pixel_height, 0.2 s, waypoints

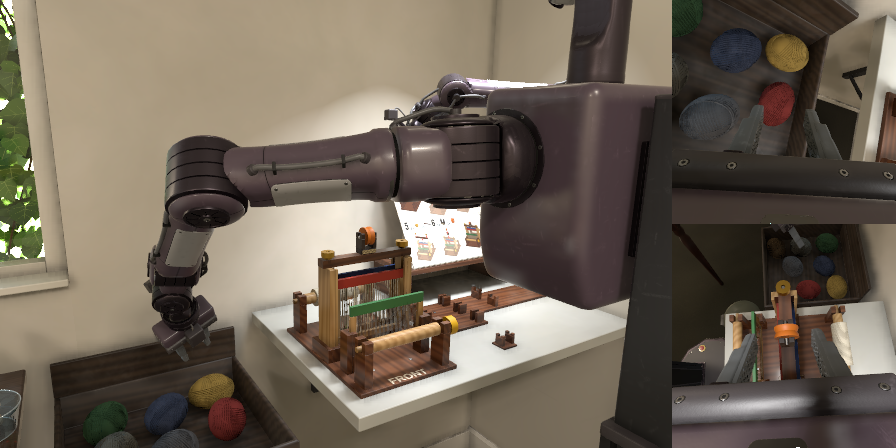R 104 155 1099, -56 77 -31, -49 0 87, 56. L -296 466 946, -3 80 59, 72 -39 57, 42. Base. Camera 537, 0 21 98, 100 0 0

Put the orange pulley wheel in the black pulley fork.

R381186386 L194346070500500500500 B500500500
